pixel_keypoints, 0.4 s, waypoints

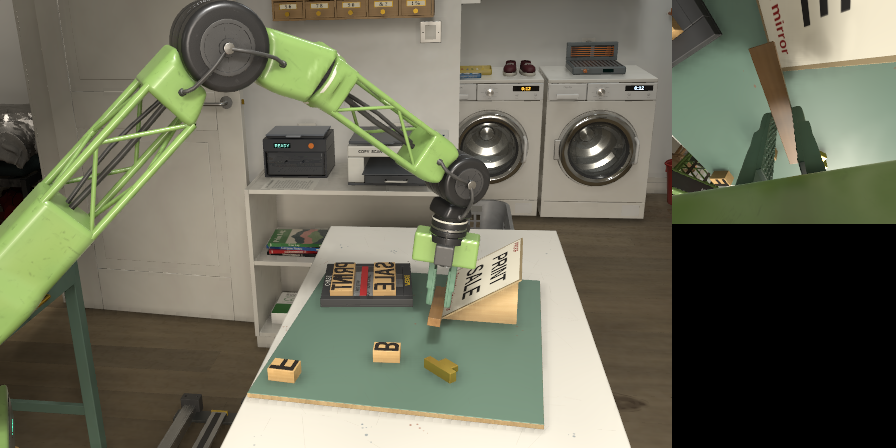R 185 147 1345, -9 95 31, 97 15 -19, 21. Base. Camera 651, -3 -94 -33

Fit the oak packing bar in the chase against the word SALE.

R588499572572584570590588573 B500500500
